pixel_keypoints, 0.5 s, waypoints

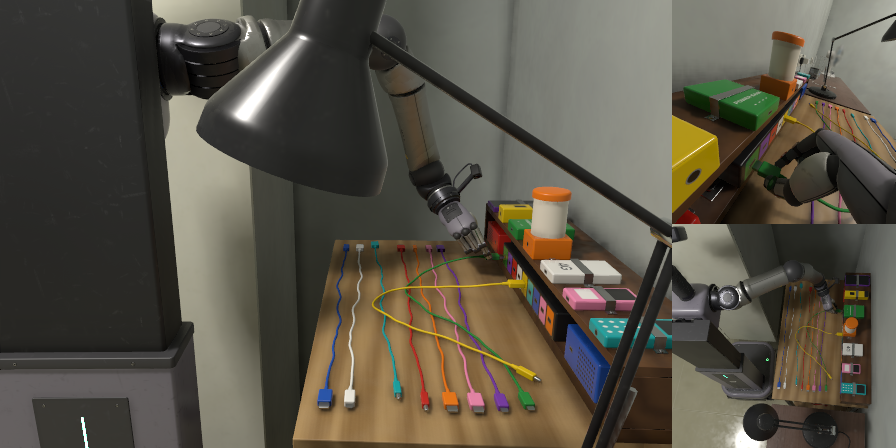R 285 55 1050, 58 80 15, -11 26 -96, 6, tips 14 26 104, 13 52 105, 6 38 53, -8 36 47. Base. Camera 392, -1 -96 -28

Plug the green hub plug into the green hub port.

R619466498652540495653545501t500507498i501492498m500500500r500499501 B500500500
